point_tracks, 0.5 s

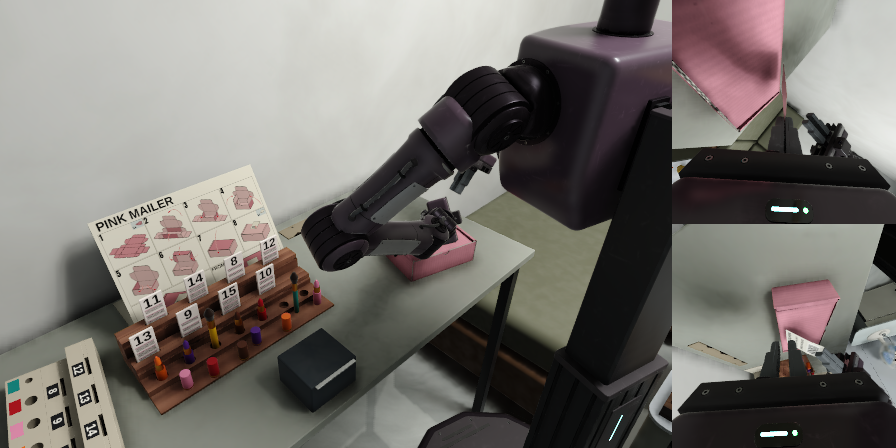R 341 -101 1344, -47 86 18, 44 41 -80, 11. L 291 -17 1258, 31 -11 95, -27 -96 -2, 0. Base. Camera 1606, -1 -84 -55
0: (478.1, 149.3, 1.322)
1: (452.3, 185.3, 1.356)
2: (459.4, 189.2, 1.332)
10: (440.4, 221.2, 1.145)
11: (443.9, 212.9, 1.258)
12: (445.9, 220.3, 1.259)
base: (0.000, 0.000, 0.000)

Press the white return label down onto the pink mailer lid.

0: (471.6, 157.4, 1.311)
1: (445.7, 193.4, 1.346)
2: (452.8, 197.5, 1.321)
10: (440.0, 228.8, 1.149)
11: (443.3, 219.7, 1.263)
12: (445.6, 228.1, 1.263)
